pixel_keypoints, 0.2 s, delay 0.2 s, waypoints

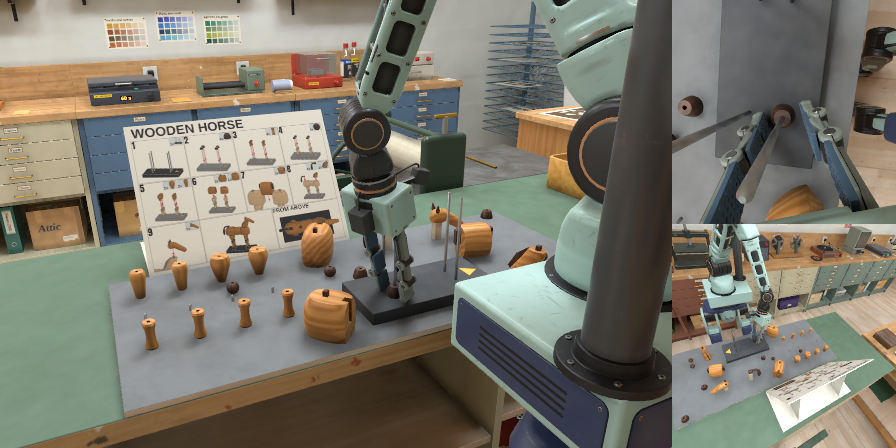R 94 97 908, 20 83 52, 70 25 -67, 39. Base. Camera 479, -2 -93 -37

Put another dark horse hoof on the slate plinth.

R546430470541520474573536469 B499500500
